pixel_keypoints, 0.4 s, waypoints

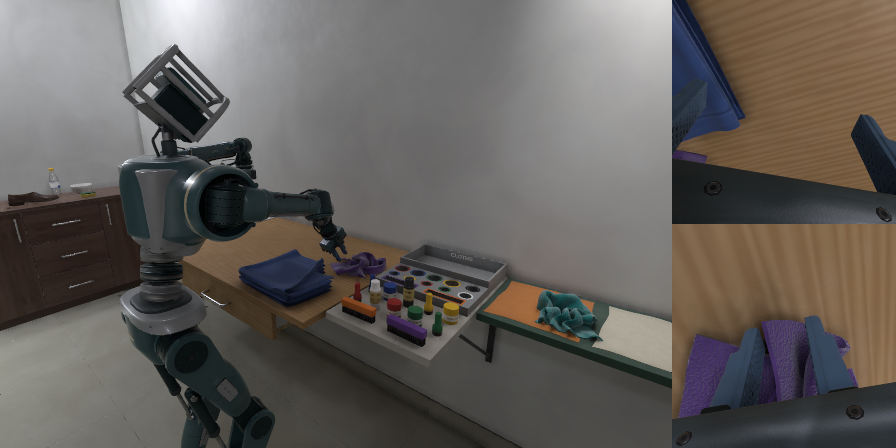R 23 131 1483, 36 72 60, 60 -67 44, 32. L -364 -105 1430, 1 96 29, -25 -27 93, 110. Base. Camera 1403, -1 -96 -29

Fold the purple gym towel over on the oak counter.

R495516502503550504508541500 B500500500
